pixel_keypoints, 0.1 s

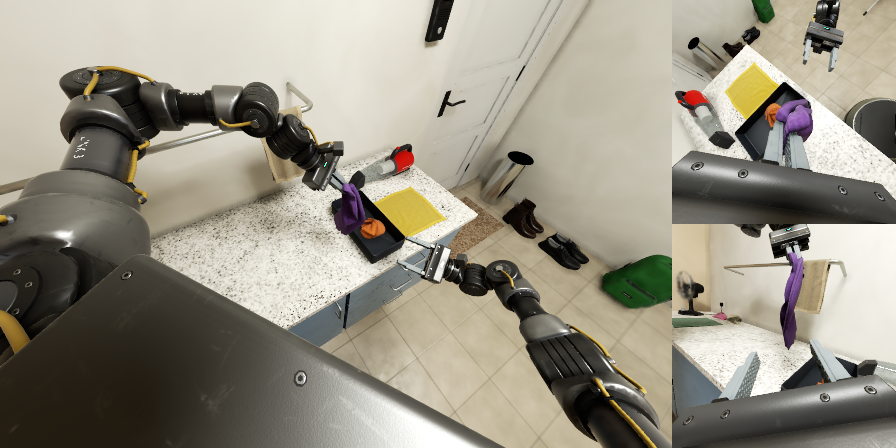R 216 83 697, -90 -39 19, 42 -88 21, 70. L 22 -103 632, 61 42 67, -38 90 -21, 5. Base. Head 25 52. Camera 1043, 0 -62 -79

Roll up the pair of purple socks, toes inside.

R606562500 L472410535499450536502442533 B500500500 E499500
